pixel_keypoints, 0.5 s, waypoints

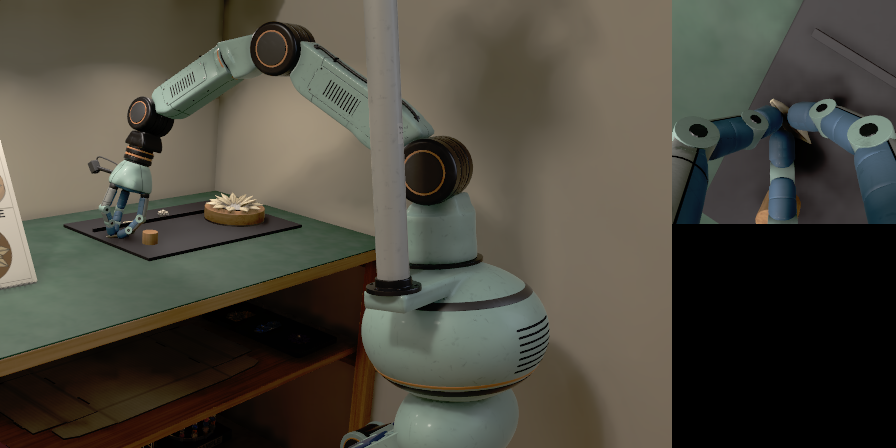R -466 13 1732, -30 95 2, 60 17 78, 8, tips 0 -10 146, 11 5 146, -12 5 146. Base. Camera 518, 9 -96 -25

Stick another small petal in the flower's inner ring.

R298423499278501500285503497t500502499i495498498m505499498 B499500500
